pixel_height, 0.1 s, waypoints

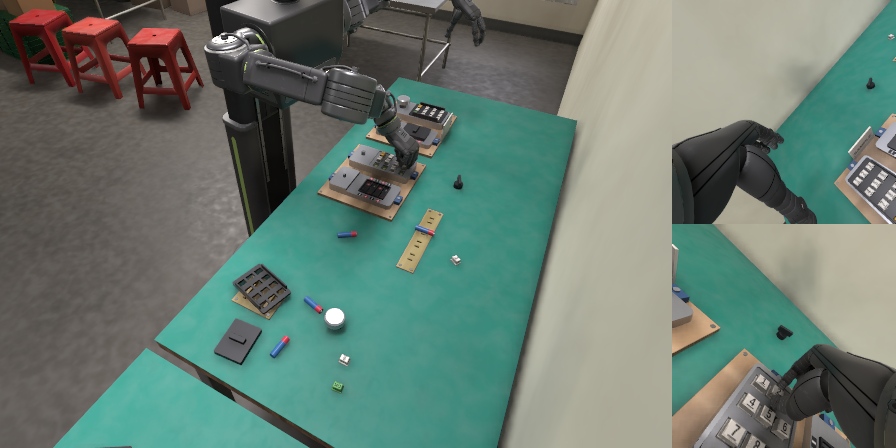R 199 719 934, 2 100 -2, 87 -2 -49, 1, tips 13 30 104, 13 50 105, 6 38 53, -9 35 47, -18 35 43. L 384 499 1268, 0 100 0, -79 0 62, 81, tips 13 10 103, 18 -89 104, 3 -90 105, -11 -90 102, -24 -88 86. Base. Camera 763, 0 72 70, 100 0 0

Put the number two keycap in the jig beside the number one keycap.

R404164042500498499499t500499500i500501500m500500500r500500500l501499501 L461037264500500500500 B500500500
